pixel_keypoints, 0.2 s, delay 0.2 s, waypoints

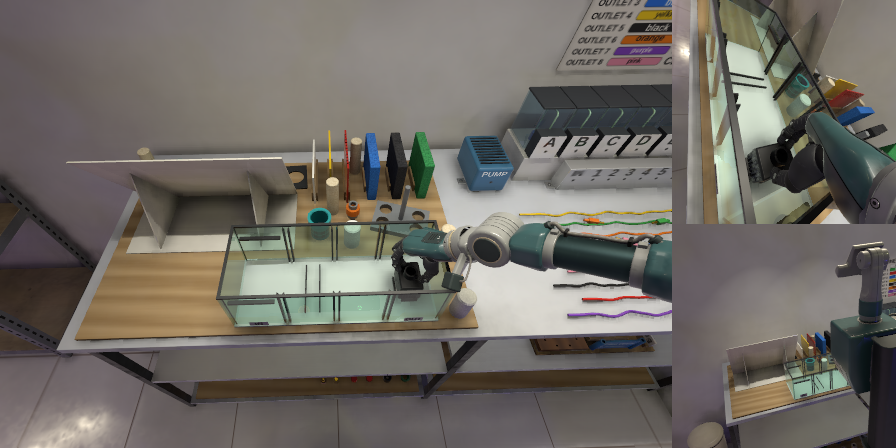R 163 102 718, -4 63 77, -77 -52 38, 37, tips 15 21 124, 24 73 125, 6 72 125, -10 40 61, -22 40 56. Base. Head 0 52. Camera 707, 0 -62 -79

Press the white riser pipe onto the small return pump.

R587519497587580495562556499t500500500i500500500m501500500r500500505l500500503 B500500500
